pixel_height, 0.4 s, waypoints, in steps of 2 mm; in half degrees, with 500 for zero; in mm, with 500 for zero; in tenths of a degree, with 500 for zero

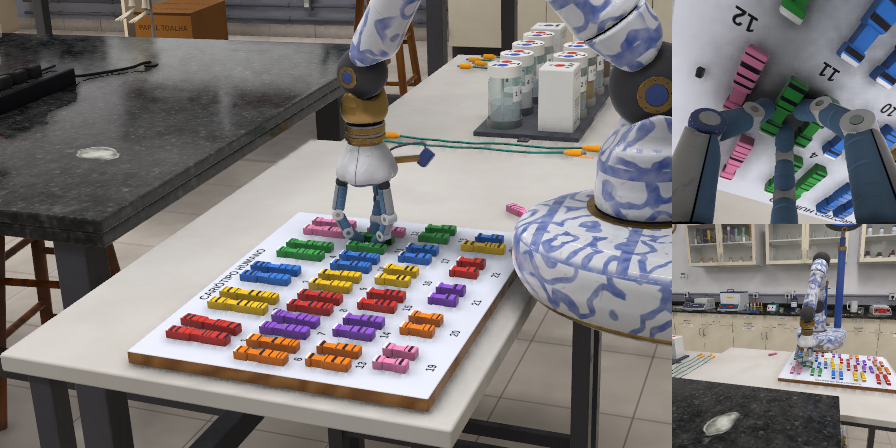R 18 620 1581, 0 100 1, -39 1 -92, 18, tips 0 -17 147, 14 9 146, -14 9 146. Base. Camera 1506, -2 35 93, 100 5 0

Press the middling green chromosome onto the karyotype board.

R369234443500500500498t500501500i500500501m501500500 B500500500
